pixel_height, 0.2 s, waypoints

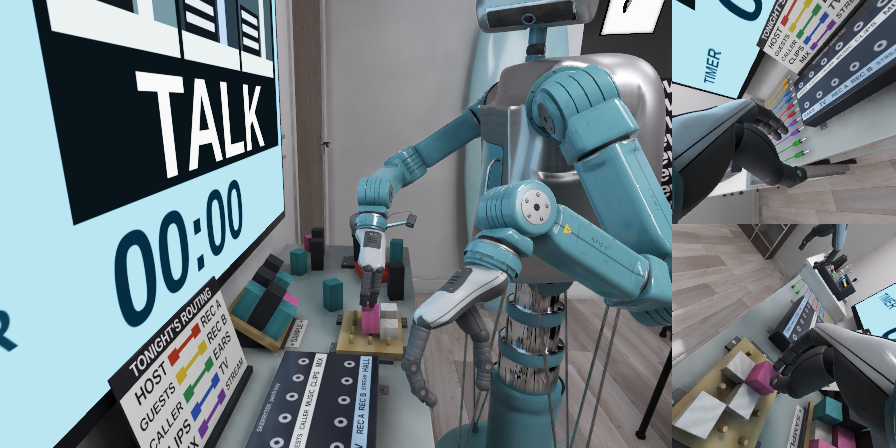R 64 383 803, -11 99 2, -12 1 -99, 8, tips 15 34 124, 21 57 126, 4 58 125. L 133 317 432, 10 94 -33, 96 0 28, 58, tips 15 -10 124, 21 -83 125, 4 -84 125. Base. Camera 482, 0 27 96, 100 1 0

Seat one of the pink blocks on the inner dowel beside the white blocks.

R369298098500500493498t500501500i500499500m500500500 L453384165t500500500i500500500
